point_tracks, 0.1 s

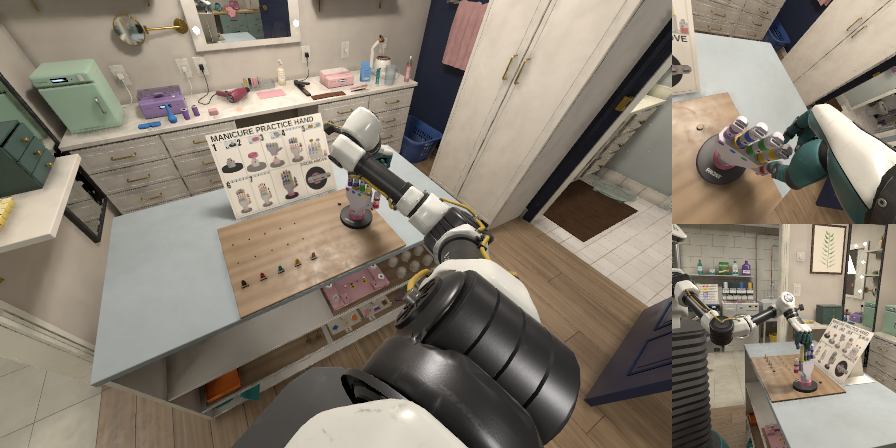R 106 -149 776, 3 71 71, 52 -62 60, 16, tips 16 25 124, 15 69 126, 7 44 68, -10 41 61, -22 40 55. Base. Head -48 46. Camera 677, 1 -68 -73
0: (372.1, 138.1, 0.691)
1: (366.6, 177.9, 0.765)
2: (371.7, 171.9, 0.787)
3: (0.016, 0.025, 0.124)
4: (0.015, 0.069, 0.126)
5: (0.007, 0.044, 0.068)
6: (-0.010, 0.041, 0.061)
7: (-0.022, 0.040, 0.055)
base: (0.000, 0.000, 0.000)
head: (-0.836, 0.799)

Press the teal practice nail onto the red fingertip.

0: (372.7, 134.9, 0.685)
1: (367.0, 175.4, 0.758)
2: (372.2, 169.4, 0.780)
3: (0.015, 0.025, 0.124)
5: (0.006, 0.044, 0.074)
6: (-0.010, 0.039, 0.065)
7: (-0.021, 0.039, 0.057)
head: (-0.833, 0.799)
